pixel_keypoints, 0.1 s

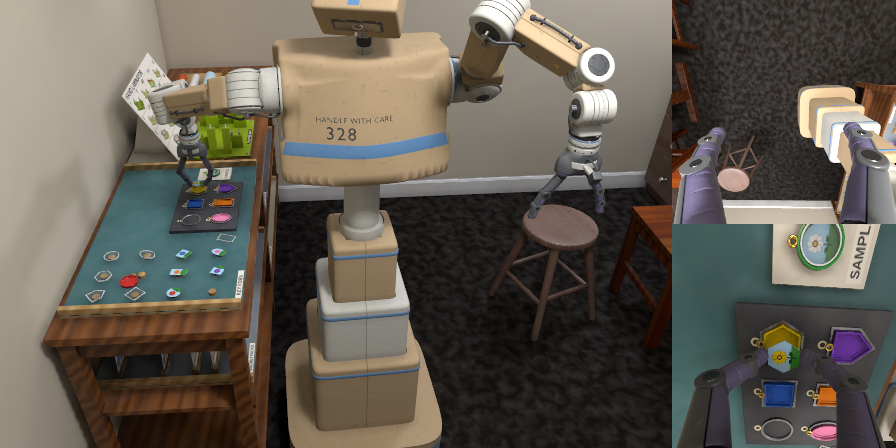R -447 -137 1952, 3 82 58, 100 -6 4, 32, tips 0 -25 146, 0 24 147. L 491 -30 1284, 1 81 58, -99 7 -8, 126, tips 0 75 146, 0 -74 147. Base. Camera 1070, -1 -82 -58

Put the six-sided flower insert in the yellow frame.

R356387503355437503368436503t500502499i500498500 L740404500 B500500500
